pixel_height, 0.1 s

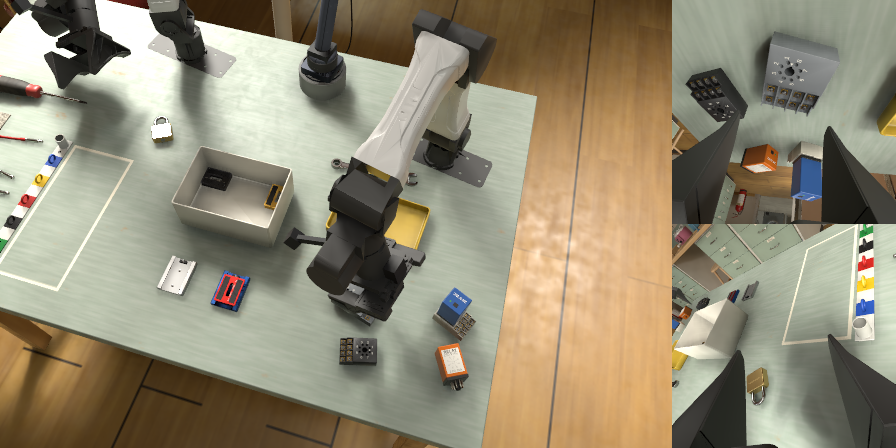R -481 784 753, 23 33 -92, -91 42 -8, 75. L 52 838 345, 28 93 -22, 54 4 84, 75. Camera 904, 1 87 49, 100 -1 0

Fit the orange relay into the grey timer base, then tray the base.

L362293044502502498500
